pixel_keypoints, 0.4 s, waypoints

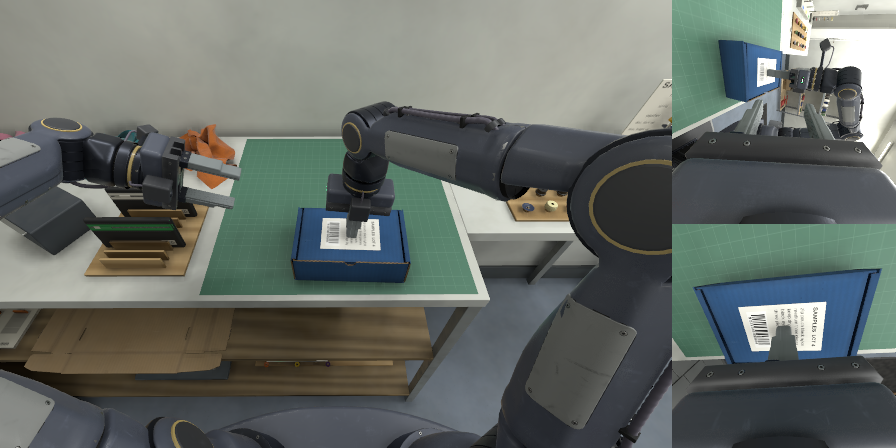R 31 12 623, -9 64 76, 100 9 5, 0. L -172 -58 519, 93 20 32, 37 -60 -71, 59. Base. Head 0 49. Camera 1379, 0 -66 -75

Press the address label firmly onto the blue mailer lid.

R520435496507504494517506495 L311417503397419504390469503 B500500500
